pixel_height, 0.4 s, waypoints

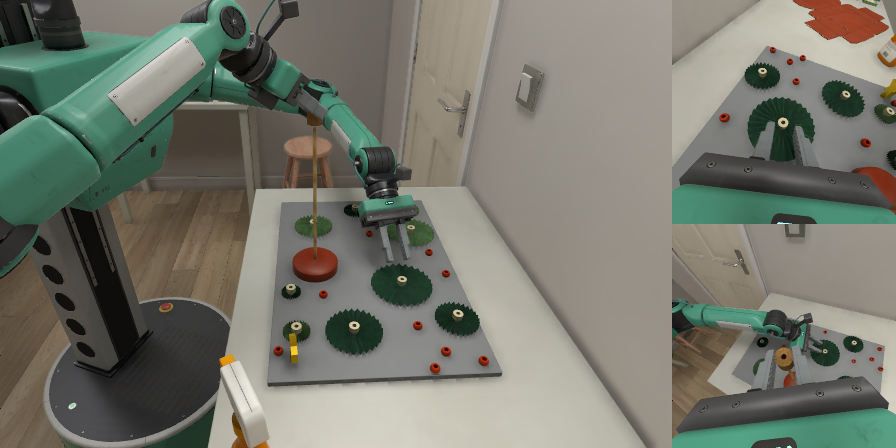R -33 231 715, 62 64 46, 59 0 -81, 24. L 139 527 696, 21 65 -73, -96 0 -28, 27. Base. Camera 591, 1 55 84, 100 -2 0

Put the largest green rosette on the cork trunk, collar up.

R313127327500500500495 L401272041500500499496 B500500500
